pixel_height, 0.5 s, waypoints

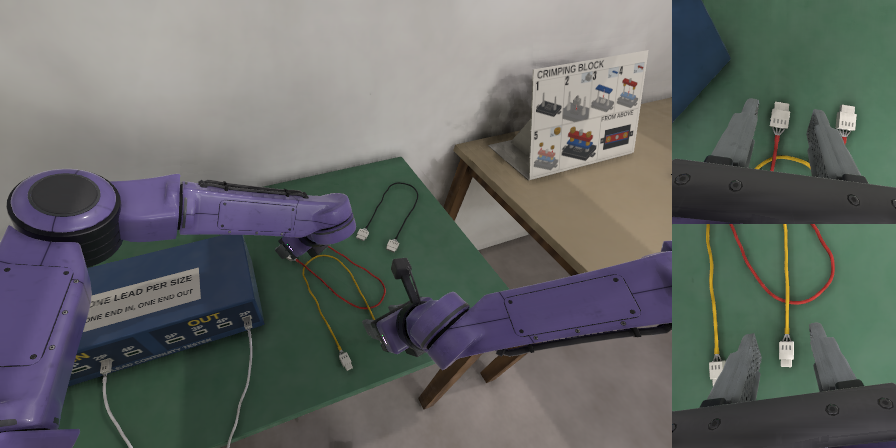R 87 556 261, -26 85 46, 87 0 49, 48. L -101 557 441, -43 82 38, 66 0 75, 48. Base. Camera 611, 0 74 67, 100 0 0

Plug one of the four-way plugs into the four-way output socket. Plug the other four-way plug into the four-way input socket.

R380327028500499501478 L291251029500499500483
